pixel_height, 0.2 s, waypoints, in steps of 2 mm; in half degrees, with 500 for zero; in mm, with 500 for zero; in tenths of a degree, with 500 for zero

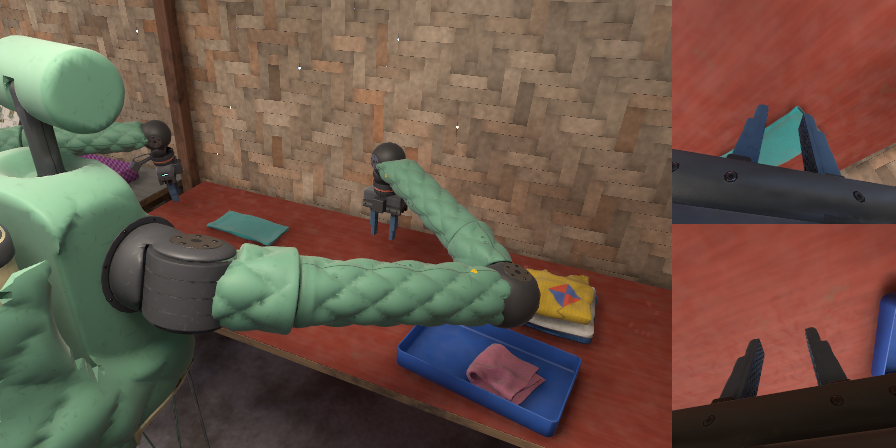R 129 687 1175, -2 100 -5, 84 -1 -54, 44. L -505 692 1423, 8 98 16, -21 -14 97, 33. Base. Camera 1644, 0 49 87, 100 0 0

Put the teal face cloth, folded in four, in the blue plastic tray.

R359219477498498502505 L184194473498480497511 B500501500
